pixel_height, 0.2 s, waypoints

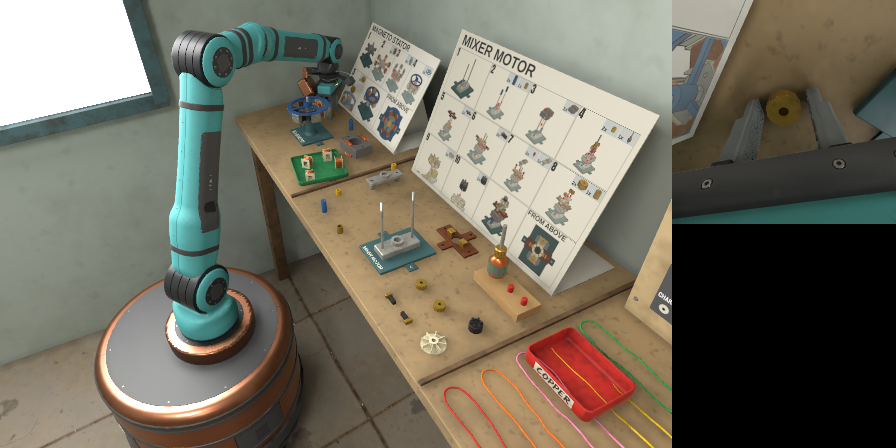R -67 788 1607, 0 100 0, -35 0 -94, 42. Camera 802, -4 63 78, 100 7 0

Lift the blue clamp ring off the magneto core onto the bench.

R331109026
